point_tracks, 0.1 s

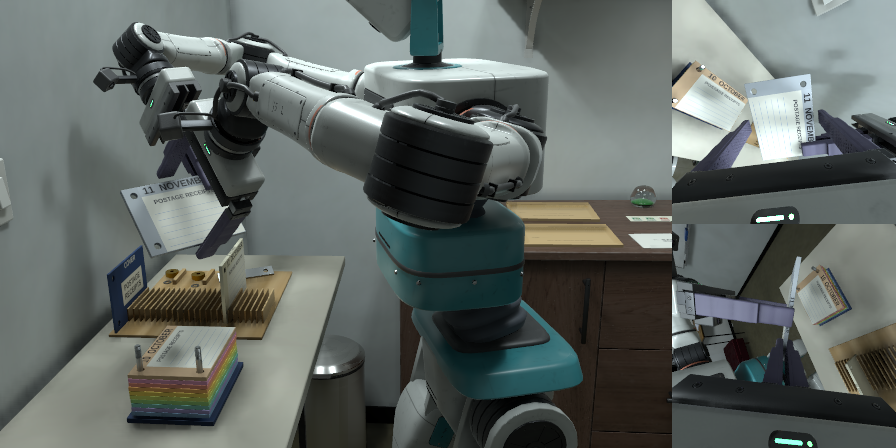R -185 -59 1018, 48 84 -28, -46 50 73, 5. L -207 -20 967, -46 50 73, -47 -84 28, 122. Base. Camera 505, -3 -96 -29
0: (173.9, 117.4, 1.051)
1: (210.7, 178.0, 1.009)
2: (205.0, 187.3, 1.027)
10: (214.9, 159.6, 0.879)
11: (165.0, 166.8, 0.986)
12: (207.2, 252.3, 0.947)
base: (0.000, 0.000, 0.000)

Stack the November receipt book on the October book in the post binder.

0: (174.0, 117.2, 1.051)
1: (210.1, 178.7, 1.010)
2: (205.5, 186.3, 1.025)
10: (215.0, 159.6, 0.879)
11: (168.0, 173.0, 0.983)
12: (204.2, 245.8, 0.950)
